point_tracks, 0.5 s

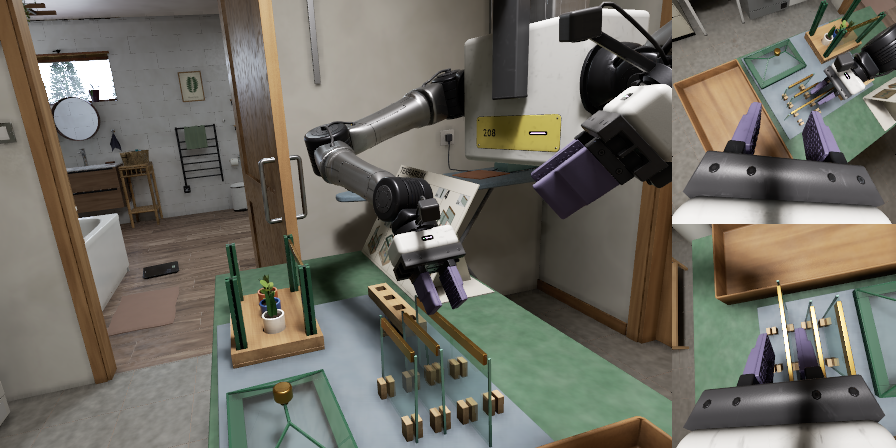R 153 107 590, 27 84 -46, -96 18 -23, 28. L 204 -34 388, -65 60 47, 38 -27 88, 53. Camera 450, -9 -96 -26
0: (413.2, 226.7, 0.646)
1: (458.6, 295.0, 0.596)
2: (427.9, 302.5, 0.585)
10: (690.5, 89.7, 0.332)
11: (552.1, 179.4, 0.420)
12: (558.7, 194.6, 0.356)

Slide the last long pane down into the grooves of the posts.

0: (418.6, 247.1, 0.641)
1: (464.8, 317.7, 0.591)
2: (433.9, 325.6, 0.580)
10: (689.8, 90.3, 0.333)
11: (551.6, 179.7, 0.421)
12: (558.2, 195.0, 0.356)
